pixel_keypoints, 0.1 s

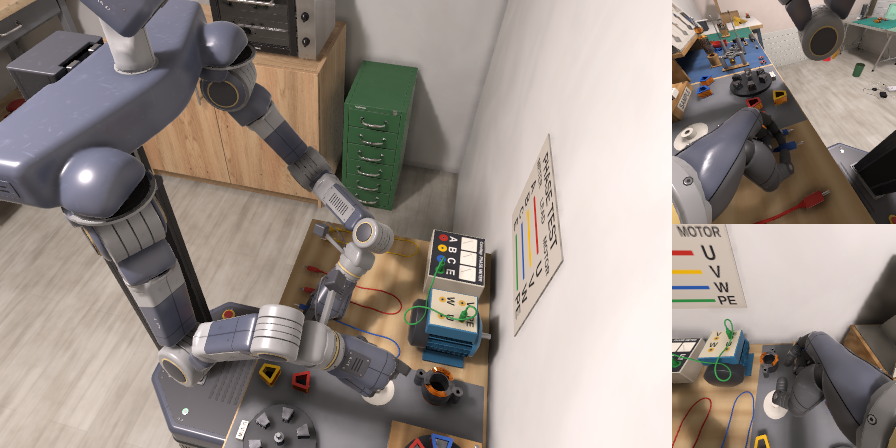R 83 228 786, 31 20 93, 84 41 -36, 9, tips 17 30 106, 18 64 108, 6 44 74, -10 41 66, -21 39 60. L -67 197 1023, -49 47 73, 27 -71 65, 0, tips 18 -36 106, 19 -57 108, 6 -44 63, -10 -41 56, -22 -41 51. Base. Camera 1743, 1 -67 -74

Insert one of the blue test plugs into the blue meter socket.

R530702500538686501555700499i500500500m500500499r500500499l500500499 L495593491472620490470627495t501492496i501509495m500499499r499498499l501501501
